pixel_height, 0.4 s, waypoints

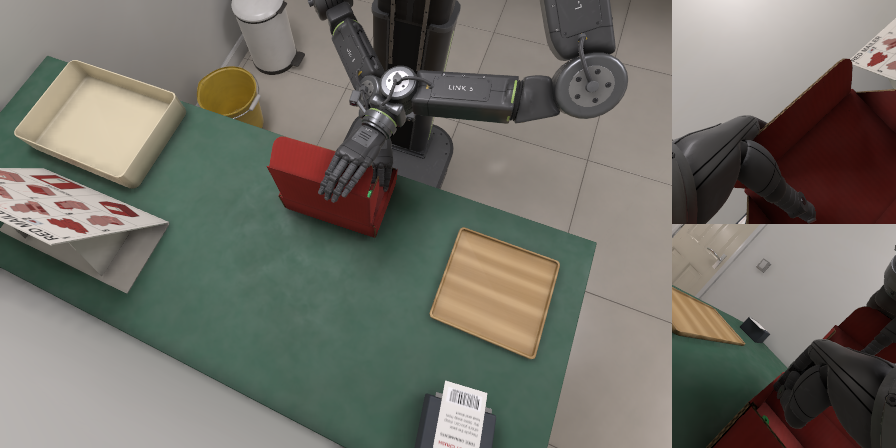R 33 788 382, 0 82 -58, 0 -58 -82, 0, tips 17 37 68, 14 40 105, 5 37 62, -9 34 56, -19 33 50. L -58 660 331, -38 76 -53, 44 66 62, 81, tips 13 10 103, 18 -89 104, 3 -90 105, -11 -90 103, -24 -88 86. Base. Camera 869, -9 93 35, 100 9 0

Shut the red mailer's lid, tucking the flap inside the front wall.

R383187070502500501500t500500501i504481489m500500500r500500500l500500500 L337182210501500499500t500500500i500500500m500500500r500500500l500500500 B500500500
